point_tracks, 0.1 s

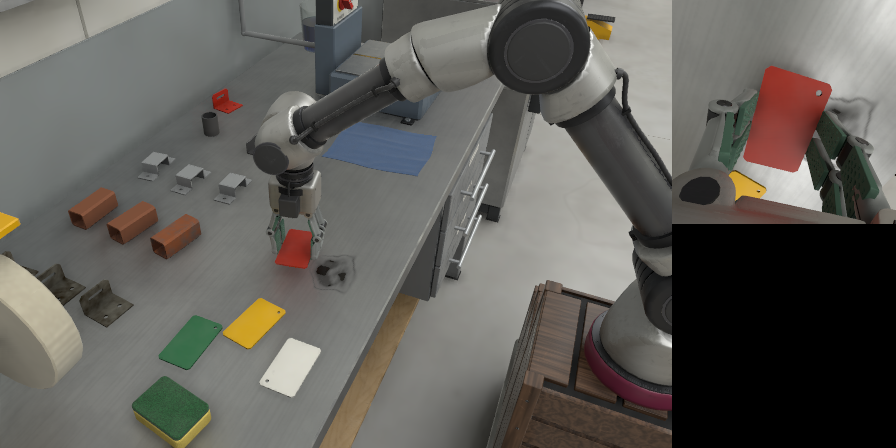R -71 33 1048, -1 78 63, 98 14 -15, 59. Camera 730, 1 -78 -62
0: (294.3, 187.5, 0.973)
1: (275.8, 237.7, 1.055)
2: (317.5, 243.9, 1.042)

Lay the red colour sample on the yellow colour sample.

0: (277.9, 207.0, 0.934)
1: (263.8, 257.0, 1.017)
2: (299.3, 265.7, 1.000)
